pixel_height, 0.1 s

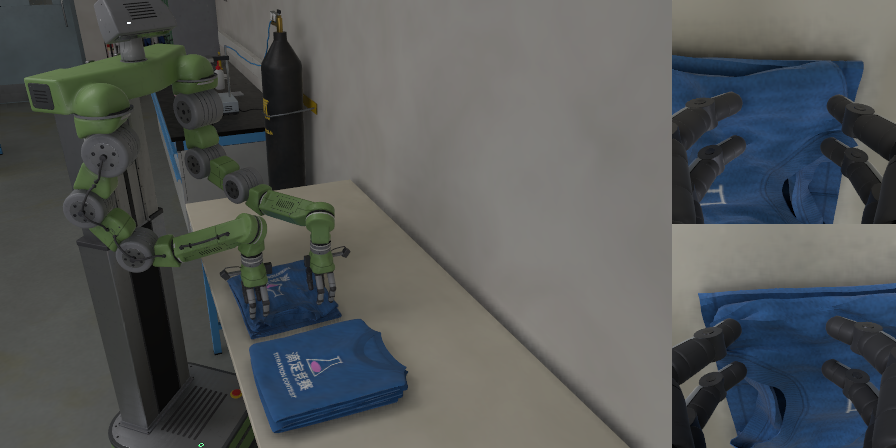R -235 924 1287, -1 100 2, -34 -2 94, 60, tips 18 -38 147, 18 38 147, -18 38 147, -18 -38 147. L -50 924 1355, -1 100 2, 34 3 -94, 60, tips 18 38 147, 18 -38 147, -18 -38 147, -18 38 147. Base. Camera 982, 0 46 89, 100 0 0

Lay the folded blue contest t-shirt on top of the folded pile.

R255306053501500500499t500500500i500501500m500500500r500499500 L320292052500500500501t500500500i500500500m500500500r500499500 B500500500
